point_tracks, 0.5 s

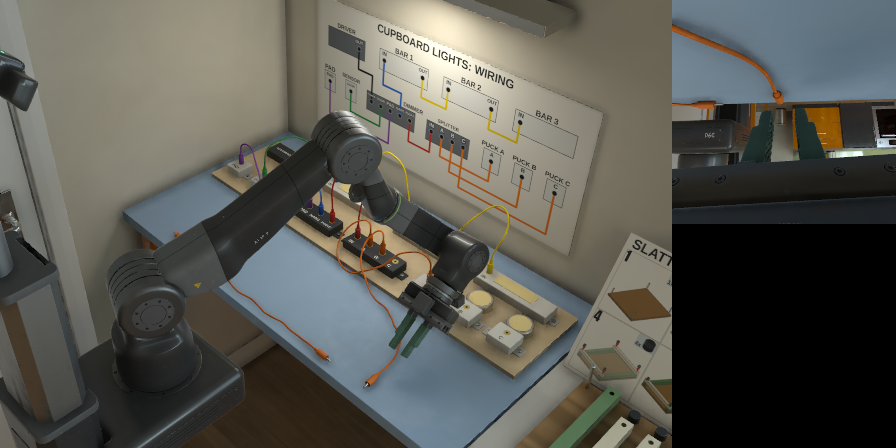R 128 244 1605, -57 82 -3, 71 48 -52, 21. Camera 1233, 1 -79 -61
0: (434.5, 296.3, 1.608)
1: (392.1, 340.4, 1.615)
2: (407.7, 352.0, 1.594)

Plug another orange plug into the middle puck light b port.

0: (438.0, 304.8, 1.605)
1: (391.5, 344.9, 1.610)
2: (405.4, 357.1, 1.585)
